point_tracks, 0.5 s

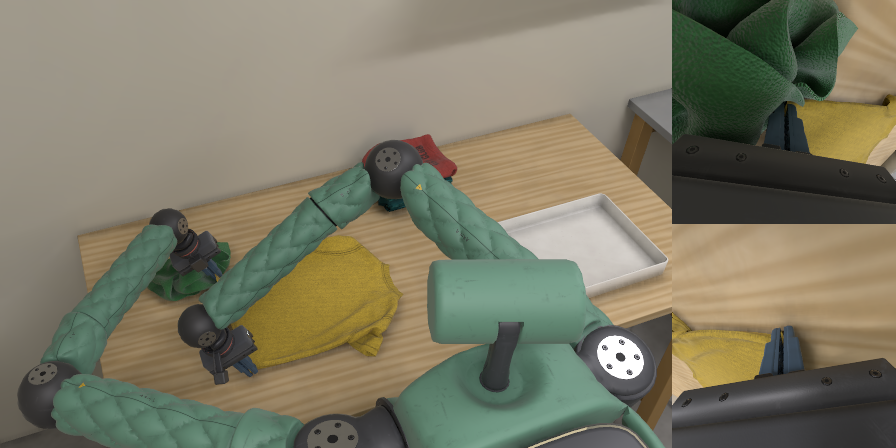R -190 322 1655, 41 56 72, -85 53 6, 3. L -300 124 1865, 40 56 73, 84 -53 -6, 3. Base. Camera 1389, -1 -73 -68
0: (221.3, 344.4, 1.569)
1: (253.5, 365.7, 1.655)
2: (245.0, 371.0, 1.656)
10: (188.6, 246.9, 1.778)
11: (218.5, 270.1, 1.864)
12: (210.9, 274.9, 1.866)
base: (0.000, 0.000, 0.000)

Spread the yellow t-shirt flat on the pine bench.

0: (221.4, 344.8, 1.569)
1: (253.1, 366.3, 1.656)
2: (245.4, 371.1, 1.657)
10: (188.4, 247.8, 1.779)
11: (217.9, 271.1, 1.866)
12: (211.1, 275.4, 1.867)
base: (0.000, 0.000, 0.001)
